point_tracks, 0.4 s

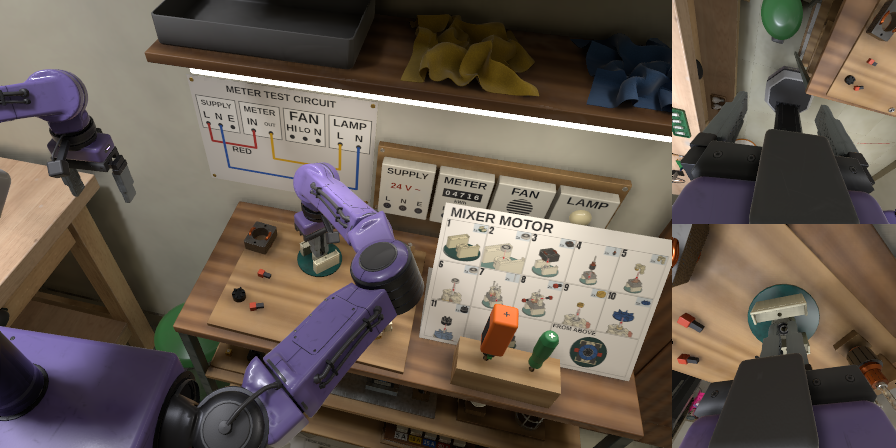R -38 56 1150, 0 67 74, 84 -40 36, 12. L -440 -63 933, 0 67 74, 99 12 -10, 94. Base. Camera 947, 0 -67 -74
0: (317.0, 211.7, 1.061)
1: (312.6, 249.8, 1.145)
2: (324.3, 244.1, 1.156)
10: (77.6, 139.0, 0.843)
11: (130.5, 192.8, 0.927)
12: (73.8, 186.1, 0.938)
base: (0.000, 0.000, 0.000)

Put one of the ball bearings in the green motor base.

0: (316.7, 214.7, 1.067)
1: (312.4, 252.5, 1.151)
2: (324.1, 246.8, 1.162)
10: (77.4, 138.9, 0.843)
11: (130.4, 192.8, 0.927)
12: (73.7, 186.0, 0.938)
